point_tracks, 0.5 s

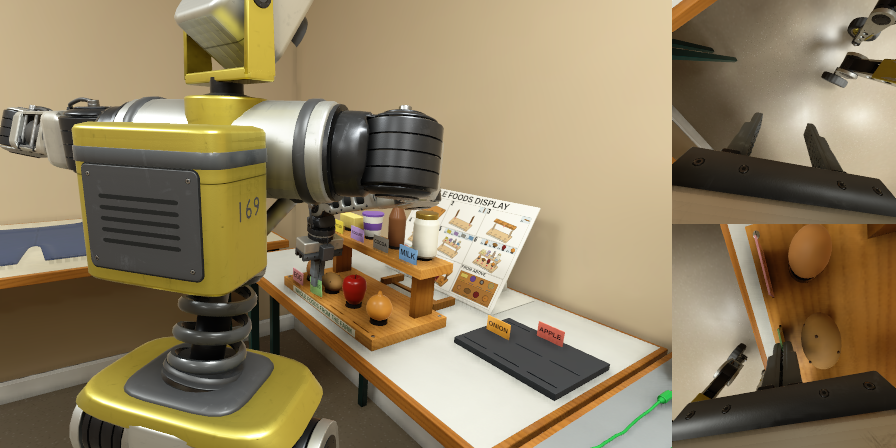R -51 146 1075, -10 93 34, 84 -10 53, 1. L -349 76 995, -3 97 24, -11 23 -97, 59. Base. Camera 462, 3 -97 -24
0: (319.4, 236.8, 1.034)
1: (311.6, 280.4, 1.069)
2: (318.8, 279.0, 1.080)
10: (186.0, 205.6, 0.966)
11: (180.9, 260.2, 0.957)
12: (195.9, 250.0, 1.033)
base: (0.000, 0.000, 0.000)

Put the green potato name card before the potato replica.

0: (321.9, 242.1, 1.025)
1: (312.2, 283.6, 1.071)
2: (319.0, 282.2, 1.081)
10: (185.9, 205.6, 0.966)
11: (180.8, 260.2, 0.957)
12: (195.8, 250.0, 1.033)
